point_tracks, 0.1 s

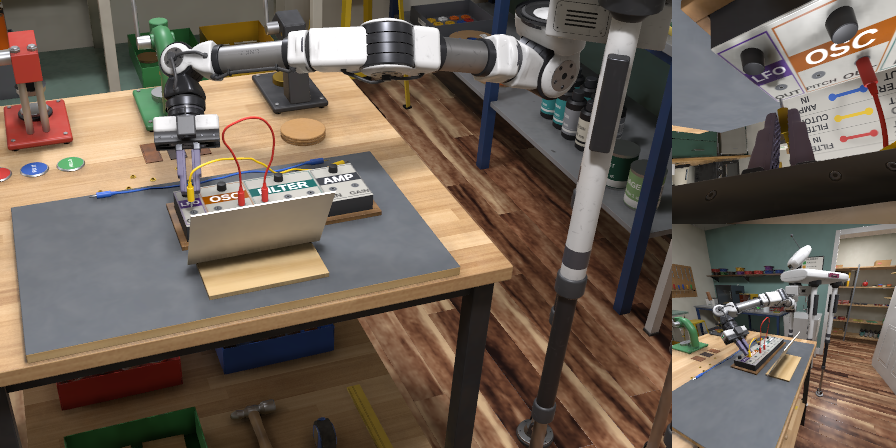R -249 -65 1549, 9 97 -21, 99 -6 13, 11. Base. Camera 909, 2 -83 -55
0: (185.4, 118.8, 1.575)
1: (180.3, 185.8, 1.547)
2: (198.3, 184.8, 1.551)
base: (0.000, 0.000, 0.000)

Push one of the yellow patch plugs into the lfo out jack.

0: (186.3, 121.4, 1.576)
1: (184.0, 188.0, 1.548)
2: (196.1, 187.3, 1.551)
